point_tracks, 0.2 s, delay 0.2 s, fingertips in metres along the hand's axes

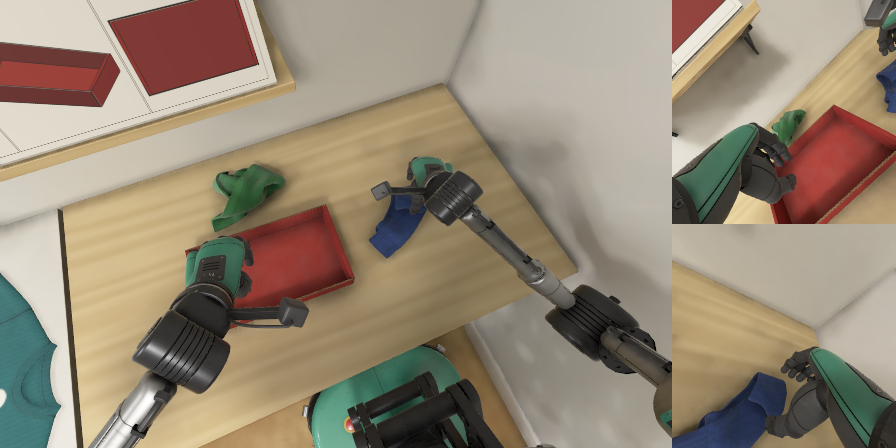R 166 -68 671, 2 35 94, 8 -94 34, 66, tips 15 7 125, 21 87 126, 4 87 125, -12 88 121, -28 89 109. L -146 77 506, -1 31 95, 17 94 -30, 18, tips 15 -30 124, 21 -63 125, 4 -63 125, -13 -64 122, -28 -66 109. Base. Camera 676, 0 -38 -93
0: (426.8, 161.7, 0.558)
1: (412.6, 209.8, 0.656)
2: (412.3, 173.8, 0.685)
3 thumb: (0.015, 0.007, 0.125)
4 index: (0.021, 0.087, 0.126)
5 middle: (0.004, 0.087, 0.125)
6 ring: (-0.012, 0.088, 0.121)
7 little: (-0.028, 0.089, 0.109)
10: (219.9, 255.2, 0.392)
11: (245.9, 282.6, 0.500)
12: (243.8, 259.4, 0.512)
13 thumb: (0.015, -0.030, 0.124)
14 index: (0.021, -0.063, 0.125)
15 middle: (0.004, -0.063, 0.125)
16 ring: (-0.013, -0.064, 0.122)
17 little: (-0.028, -0.066, 0.109)
base: (0.000, 0.000, 0.000)

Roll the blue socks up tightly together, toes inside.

0: (425.8, 155.1, 0.580)
1: (414.9, 204.3, 0.673)
2: (410.1, 174.1, 0.705)
3 thumb: (0.015, 0.013, 0.125)
4 index: (0.021, 0.084, 0.126)
5 middle: (0.004, 0.083, 0.125)
6 ring: (-0.012, 0.083, 0.121)
7 little: (-0.028, 0.085, 0.109)
10: (219.9, 255.1, 0.392)
11: (245.9, 282.6, 0.500)
12: (243.8, 259.4, 0.512)
13 thumb: (0.016, -0.030, 0.124)
15 middle: (0.005, -0.064, 0.125)
16 ring: (-0.013, -0.063, 0.121)
17 little: (-0.028, -0.066, 0.110)
